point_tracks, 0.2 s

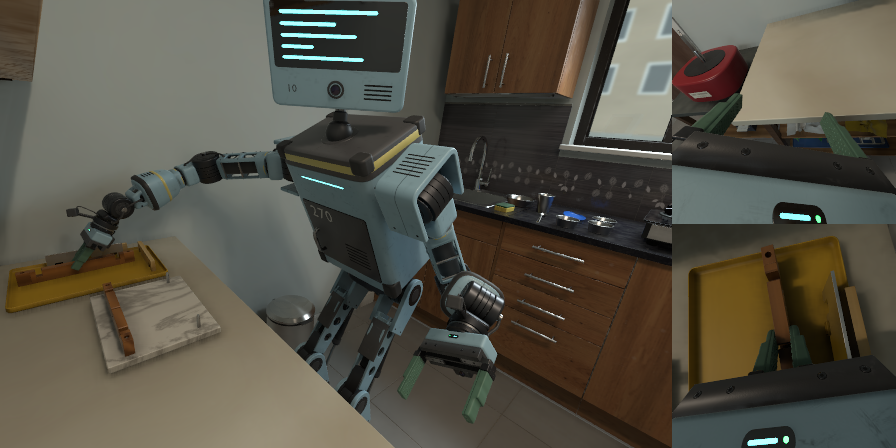R -779 120 958, -49 85 -17, -71 -28 65, 18. L 156 277 505, -59 58 -57, -61 14 78, 110. Base. Camera 1300, 7 -95 -31
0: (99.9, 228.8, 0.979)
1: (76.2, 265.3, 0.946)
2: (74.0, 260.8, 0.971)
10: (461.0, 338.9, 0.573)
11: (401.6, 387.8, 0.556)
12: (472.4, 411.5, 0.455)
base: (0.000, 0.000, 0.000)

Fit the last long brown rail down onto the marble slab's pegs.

0: (99.7, 228.6, 0.978)
1: (75.7, 264.6, 0.949)
2: (74.1, 261.3, 0.967)
10: (461.1, 338.9, 0.573)
11: (401.6, 387.8, 0.556)
12: (472.4, 411.5, 0.455)
